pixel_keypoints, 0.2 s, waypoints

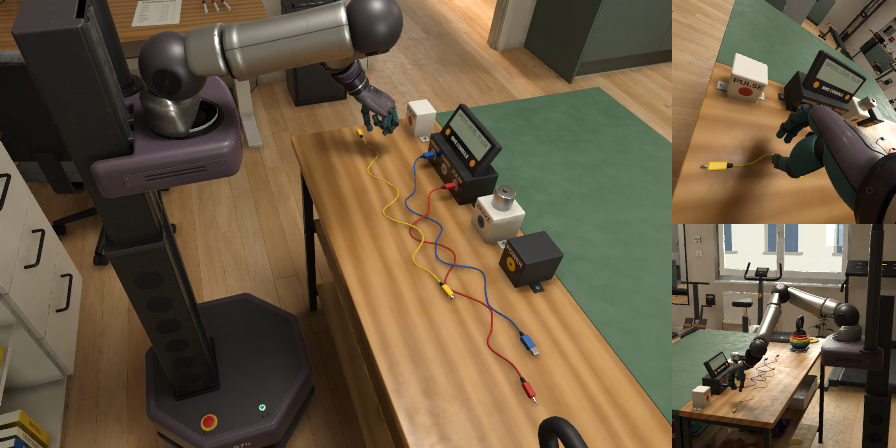R 112 -257 1285, 0 65 76, 99 13 -10, 25, tips 14 27 124, 24 67 125, 6 67 126, -10 40 66, -22 39 60. Base. Camera 816, 1 -70 -71

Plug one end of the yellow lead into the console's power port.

R531291527521349523535347529t500500500i500500500m500500500r500500500l500500500 B500500500
